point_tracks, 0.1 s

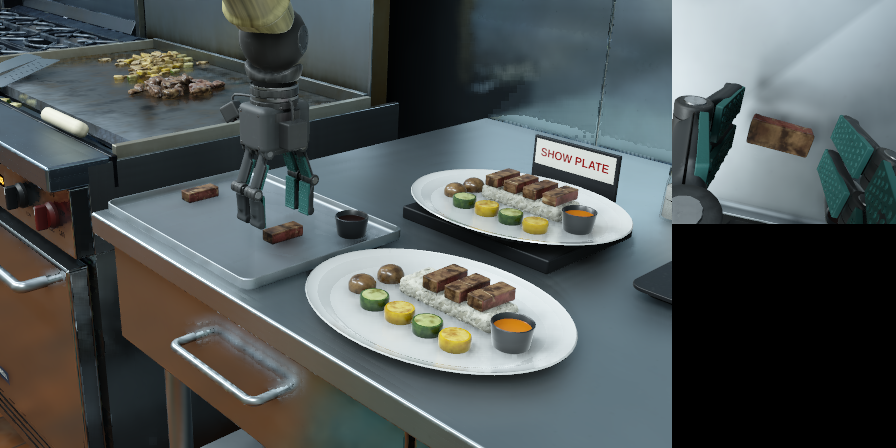R -83 -23 1176, -1 93 37, 75 -24 62, 70. Camera 458, 2 -93 -37
0: (273.7, 121.1, 1.132)
1: (248.2, 213.7, 1.149)
2: (300.3, 199.0, 1.204)

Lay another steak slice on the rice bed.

0: (273.5, 132.5, 1.137)
1: (248.0, 224.4, 1.154)
2: (299.9, 209.4, 1.209)
